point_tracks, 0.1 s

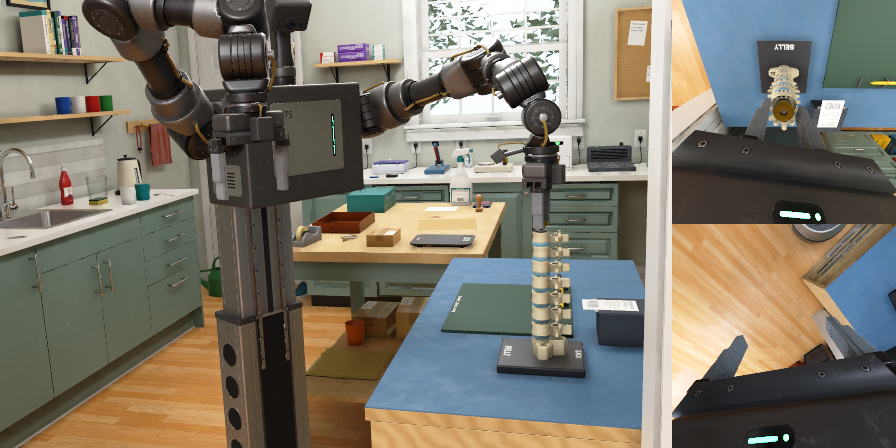R -135 -60 1186, 5 98 18, 74 -16 65, 110. L 415 -7 1468, 5 98 18, 49 -18 85, 36. Base. Camera 577, -5 -98 -18
0: (247.0, 112.2, 1.165)
1: (218.8, 191.6, 1.144)
2: (283.8, 181.5, 1.229)
10: (540.0, 160.4, 1.447)
11: (543.7, 217.3, 1.492)
12: (536.6, 222.2, 1.444)
base: (0.000, 0.000, 0.000)

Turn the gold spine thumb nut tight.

0: (246.8, 112.0, 1.165)
1: (218.6, 191.5, 1.144)
2: (283.6, 181.5, 1.229)
10: (539.8, 160.3, 1.447)
11: (543.1, 217.2, 1.492)
12: (536.7, 222.1, 1.444)
